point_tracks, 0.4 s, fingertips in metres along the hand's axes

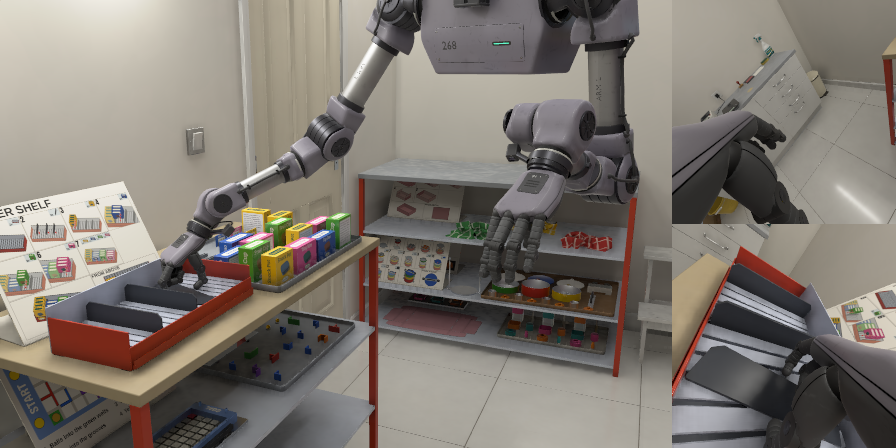R -360 161 1493, 1 97 25, -77 17 -61, 35, tips 16 12 112, 24 80 113, 5 44 74, -11 40 66, -27 38 60. L 262 56 940, 1 97 25, 72 -18 67, 96, tips 15 12 123, 26 -105 124, 5 -106 125, -16 -106 122, -40 -102 103. Base. Camera 558, -1 -97 -25
0: (178.4, 242.3, 1.463)
1: (192.7, 288.6, 1.510)
2: (171.3, 294.0, 1.477)
3 thumb: (0.016, 0.012, 0.112)
4 index: (0.024, 0.080, 0.113)
5 middle: (0.005, 0.044, 0.074)
6 ring: (-0.011, 0.040, 0.066)
7 little: (-0.027, 0.038, 0.060)
10: (516.4, 181.3, 0.910)
11: (532.0, 252.9, 0.978)
12: (490.0, 270.1, 0.901)
13 thumb: (0.015, 0.012, 0.123)
14 index: (0.026, -0.105, 0.124)
15 middle: (0.005, -0.106, 0.125)
16 ring: (-0.016, -0.106, 0.122)
17 little: (-0.040, -0.102, 0.103)
base: (0.000, 0.000, 0.000)

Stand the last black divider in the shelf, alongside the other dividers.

0: (178.8, 242.6, 1.464)
1: (191.3, 289.3, 1.508)
2: (173.9, 293.8, 1.481)
3 thumb: (0.016, 0.019, 0.111)
4 index: (0.023, 0.074, 0.112)
5 middle: (0.005, 0.044, 0.071)
6 ring: (-0.011, 0.040, 0.063)
7 little: (-0.027, 0.038, 0.057)
10: (516.5, 181.3, 0.910)
11: (532.1, 252.9, 0.978)
12: (490.1, 270.2, 0.901)
